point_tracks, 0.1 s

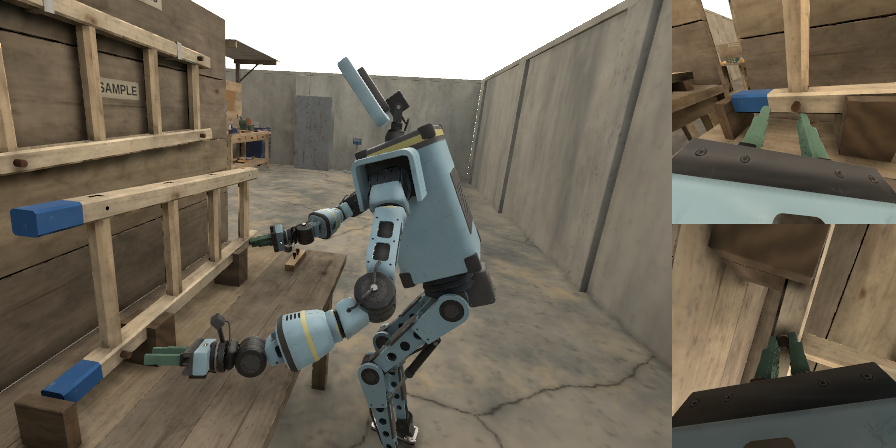R -329 74 1515, -98 16 -12, -3 -70 -71, 14. L -394 286 822, -99 -5 -12, -12 3 99, 38. Base. Camera 620, 6 -96 -27
0: (282.7, 236.5, 1.530)
1: (253.7, 244.3, 1.527)
2: (252.1, 238.6, 1.503)
10: (210.6, 354.9, 0.836)
11: (158.2, 350.5, 0.851)
12: (148.8, 358.9, 0.793)
base: (0.000, 0.000, 0.000)

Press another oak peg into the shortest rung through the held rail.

0: (280.8, 236.3, 1.532)
1: (251.4, 242.8, 1.524)
2: (250.5, 239.5, 1.510)
10: (210.3, 355.2, 0.837)
11: (157.9, 350.8, 0.851)
12: (148.4, 359.2, 0.793)
